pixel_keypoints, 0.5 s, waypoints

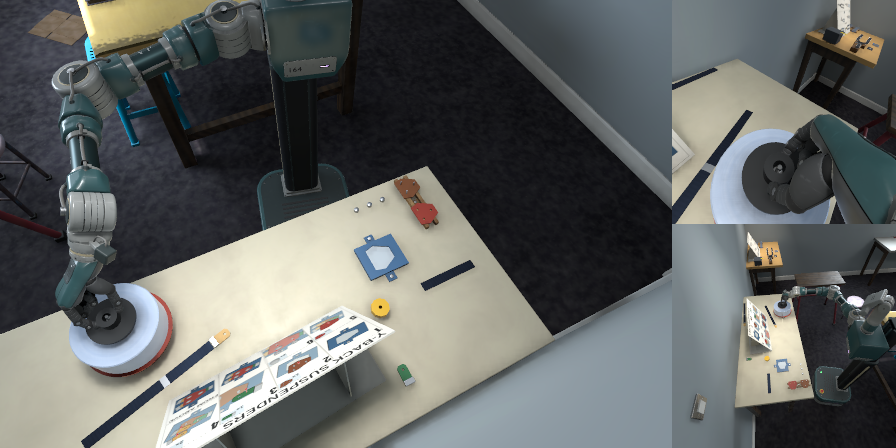R -455 183 818, 24 71 66, -74 57 -35, 20, tips 14 22 124, 14 69 125, 7 45 63, -10 43 56, -22 42 51. Base. Camera 954, 4 -50 -87

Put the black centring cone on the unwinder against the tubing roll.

R233584515279634510267645517t503529491i505473491m500500500r500500500l500500500 B500500500
